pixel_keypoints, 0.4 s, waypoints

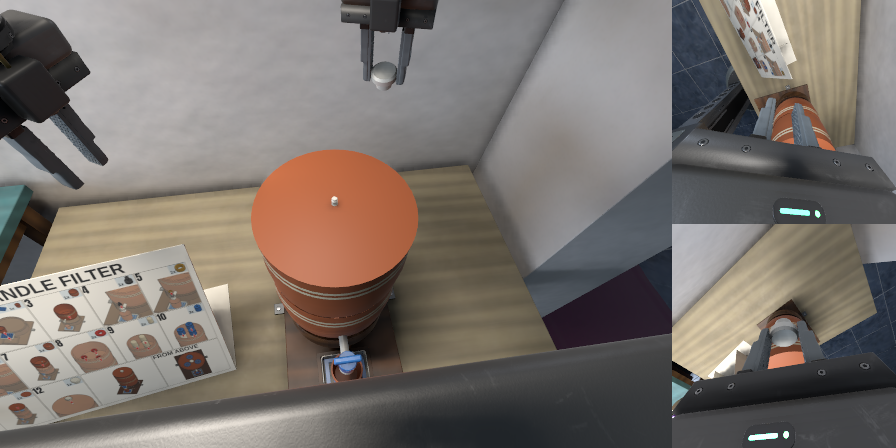R 69 -218 464, 5 53 85, 96 19 -18, 37. L -262 -61 331, 0 54 84, 37 -78 50, 24. Base. Head -7 57. Camera 717, 0 -54 -84

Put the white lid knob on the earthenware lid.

R525147375512315379549297412 L138236500261389500228433500 B500500500
